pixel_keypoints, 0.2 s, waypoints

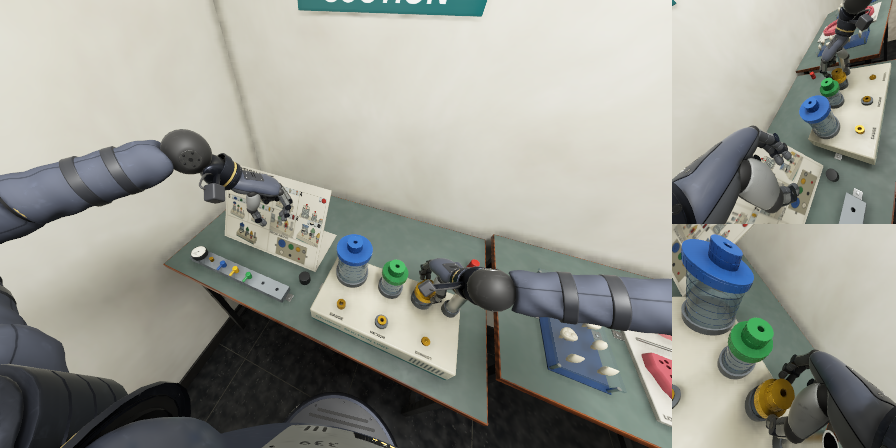R 254 172 606, 0 68 73, -3 -73 68, 52, tips 15 13 124, 24 80 125, 6 80 125, -10 40 66, -21 39 60. L -155 -15 549, 0 69 73, -88 35 -33, 34, tips 15 -22 125, 24 -71 125, 7 -71 126, -10 -41 65, -21 -39 60. Base. Camera 1470, 0 -69 -73

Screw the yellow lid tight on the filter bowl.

R609556500598609507586577495t499500500i500500500m500500500r500500500l500500500 L425428501427494503445485499t500500500i500500500m500500500r500500499l500500500 B500500500
